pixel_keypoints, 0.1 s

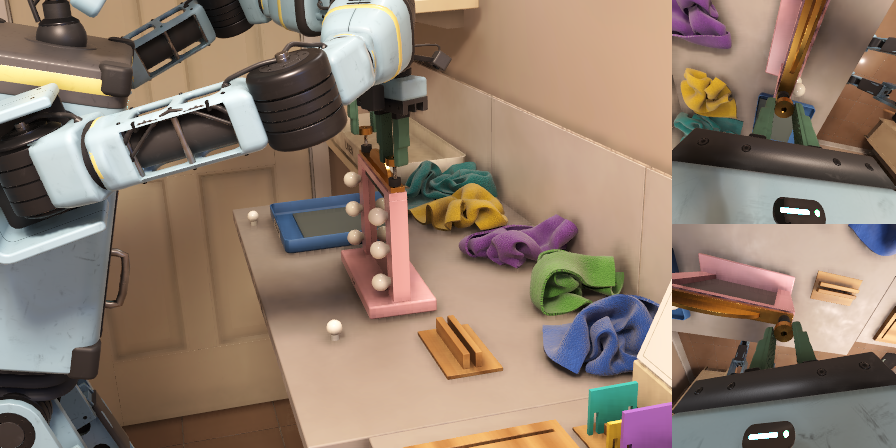R 87 -103 1254, 7 94 33, 58 23 -78, 25. L 50 -171 1455, 7 94 33, -97 14 -21, 25. Base. Camera 586, -6 -94 -33

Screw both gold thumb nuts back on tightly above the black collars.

R553282501552398494561402509 L523253500522357502533355499 B500500500
